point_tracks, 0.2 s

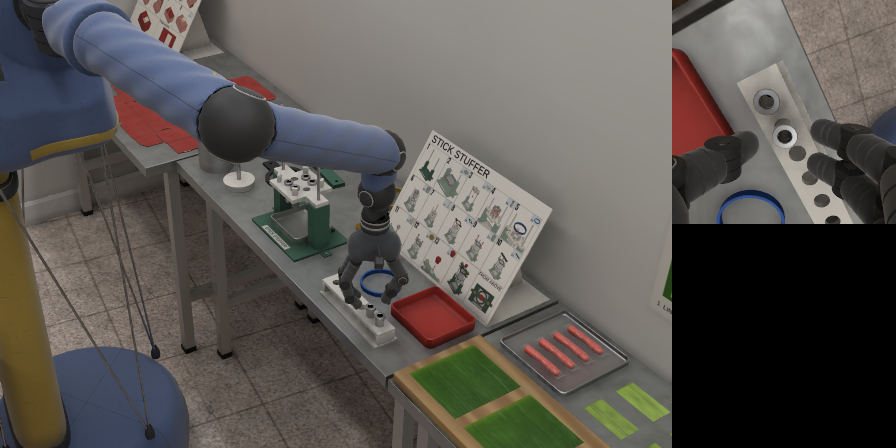R 76 154 1997, -2 83 56, -100 1 -4, 41, tips 0 -32 177, 15 31 178, -15 31 178. Base. Camera 1330, 1 -83 -56
0: (372.8, 249.4, 1.930)
1: (384.4, 294.5, 1.998)
2: (356.4, 294.8, 1.996)
3: (0.000, -0.032, 0.177)
4: (0.015, 0.031, 0.178)
5: (-0.015, 0.031, 0.178)
base: (0.000, 0.000, 0.000)

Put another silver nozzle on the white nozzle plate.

0: (373.2, 256.9, 1.942)
1: (385.4, 301.7, 2.010)
2: (357.3, 302.1, 2.007)
